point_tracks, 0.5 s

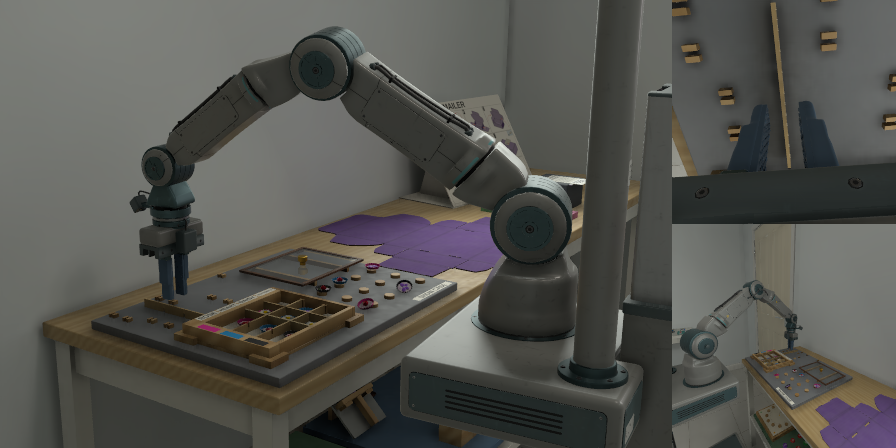R -283 116 1590, 1 97 25, 57 -21 79, 22. Base. Camera 1374, 0 -97 -25
0: (170.3, 222.8, 1.560)
1: (165.2, 292.2, 1.574)
2: (182.3, 285.9, 1.607)
base: (0.000, 0.000, 0.000)

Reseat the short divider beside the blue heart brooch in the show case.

0: (169.8, 235.2, 1.567)
1: (164.3, 304.2, 1.580)
2: (181.3, 297.7, 1.614)
